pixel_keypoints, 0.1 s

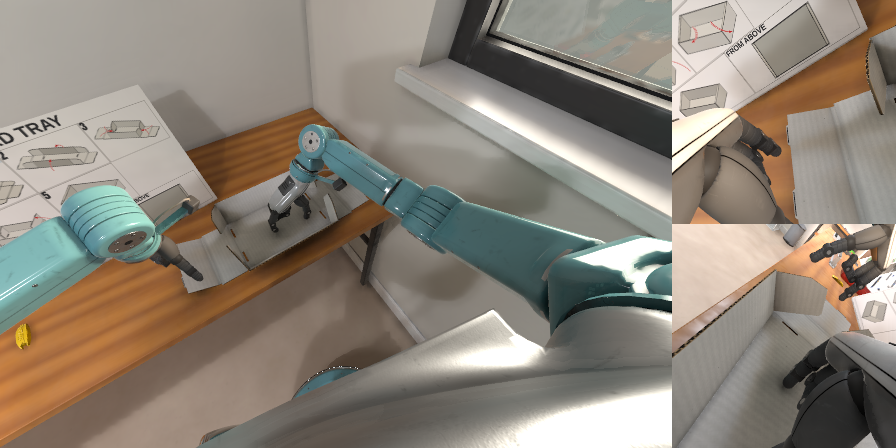R -117 -6 628, 0 57 82, -86 41 -29, 48, tips 17 4 124, 15 90 125, 6 44 74. L -319 88 496, 21 65 73, 86 24 -46, 66, tips 15 8 124, 15 -103 125, 6 -43 74. Base. Camera 527, 0 -57 -82

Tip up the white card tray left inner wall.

R447454520464493513446505520t498508501i500498501m500500500 L298506505358572501334551507t501503500i501497499m500500500 B500500500
